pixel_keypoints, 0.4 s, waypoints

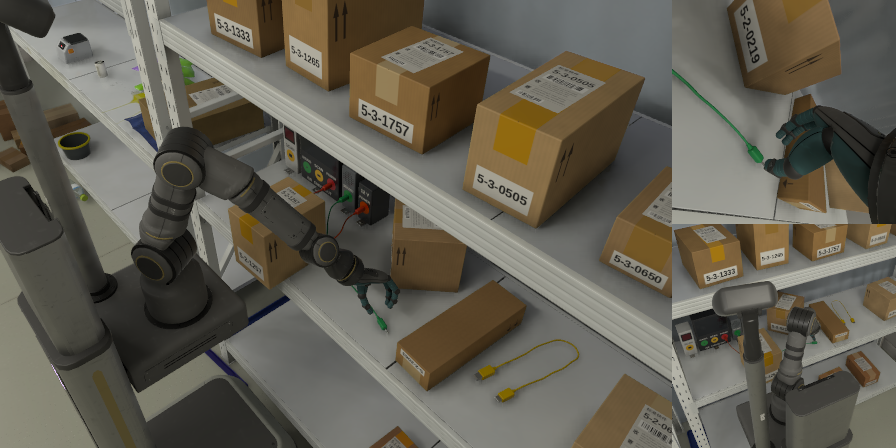R 94 178 1271, 19 88 44, 91 -32 25, 32, tips 12 17 105, 19 62 106, 6 61 106. Base. Camera 1029, 0 -75 -66

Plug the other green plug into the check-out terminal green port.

R535554502531630502555617503t500502500i500498500m500499499 B500500500
